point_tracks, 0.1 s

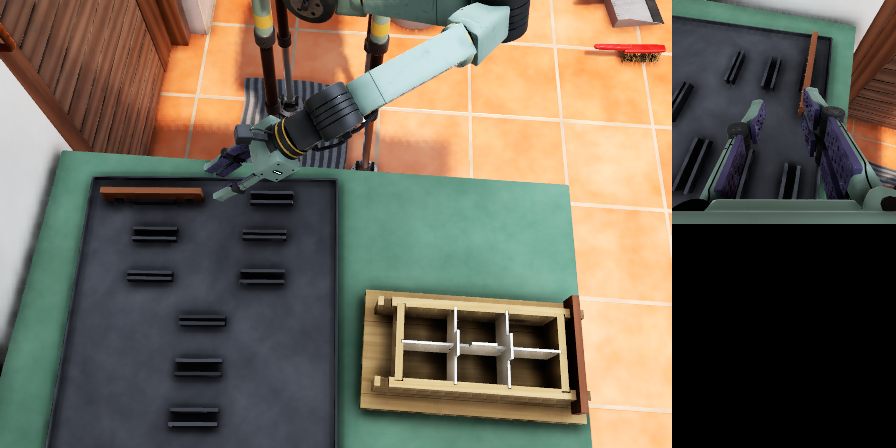R -192 -74 1016, -77 37 52, -19 -91 37, 38. Base. Camera 1048, 2 -38 -93
0: (272.2, 148.2, 0.954)
1: (223.7, 194.5, 1.005)
2: (219.5, 164.5, 1.026)
base: (0.000, 0.000, 0.000)

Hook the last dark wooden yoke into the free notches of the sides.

0: (248.0, 150.9, 0.969)
1: (199.1, 191.0, 1.024)
2: (199.2, 161.2, 1.046)
